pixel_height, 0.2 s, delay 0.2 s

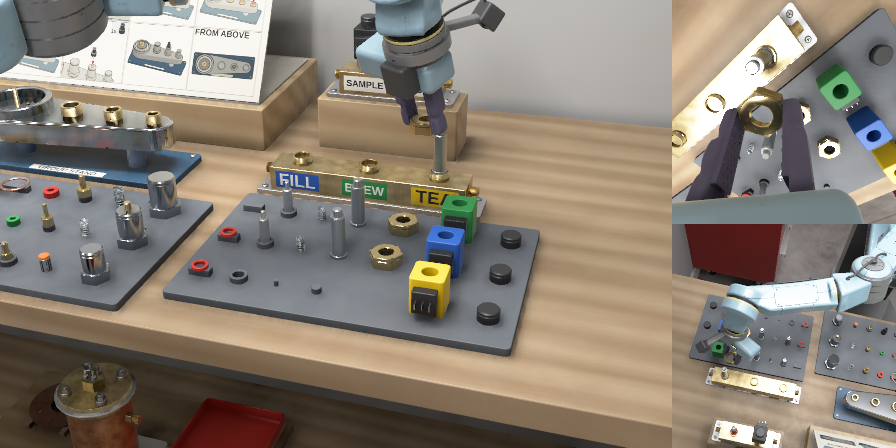R 96 372 894, 22 95 21, 68 0 -73, 30. Camera 496, -1 49 87, 100 3 0

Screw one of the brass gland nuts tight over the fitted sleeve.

R435115127501500500490
